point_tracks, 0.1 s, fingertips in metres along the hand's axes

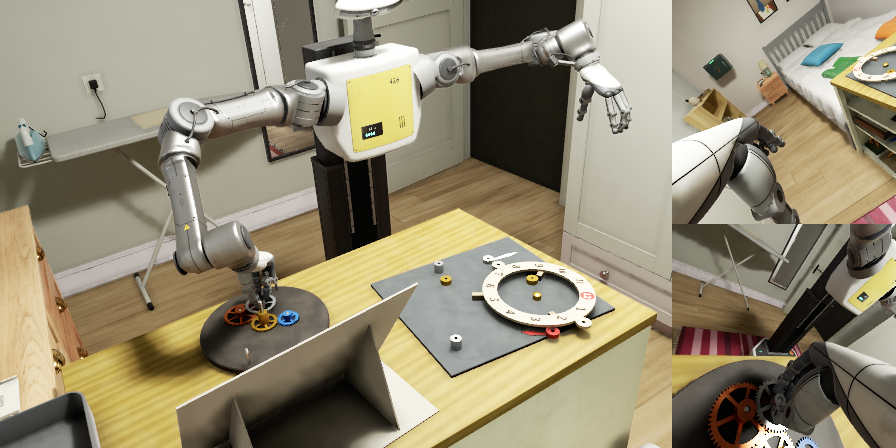R -170 165 1248, 11 88 47, 22 -48 85, 13, tips 16 34 134, 26 63 136, 6 62 136, -11 46 61. L 693 -269 1482, 11 87 48, -49 -37 79, 104, tips 9 10 133, 25 -112 135, 7 -113 135, -11 -113 131. Base. Camera 762, -11 -87 -48
0: (248.7, 250.9, 1.192)
1: (256.2, 301.2, 1.234)
2: (261.2, 292.4, 1.262)
3 thumb: (0.016, 0.034, 0.134)
4 index: (0.026, 0.063, 0.136)
5 middle: (0.006, 0.062, 0.136)
6 ring: (-0.011, 0.046, 0.061)
10: (601.6, 76.5, 1.425)
11: (577.1, 116.4, 1.531)
12: (617.0, 127.1, 1.433)
13 thumb: (0.009, 0.010, 0.133)
14 index: (0.025, -0.112, 0.135)
15 middle: (0.007, -0.113, 0.135)
16 ring: (-0.011, -0.113, 0.131)
base: (0.000, 0.000, 0.000)

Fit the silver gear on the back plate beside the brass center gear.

0: (248.8, 251.0, 1.192)
1: (255.9, 302.2, 1.232)
2: (261.8, 291.7, 1.265)
3 thumb: (0.015, 0.030, 0.134)
4 index: (0.026, 0.069, 0.136)
5 middle: (0.006, 0.068, 0.136)
6 ring: (-0.011, 0.045, 0.061)
10: (601.7, 76.5, 1.425)
11: (577.1, 116.4, 1.531)
12: (617.1, 127.1, 1.433)
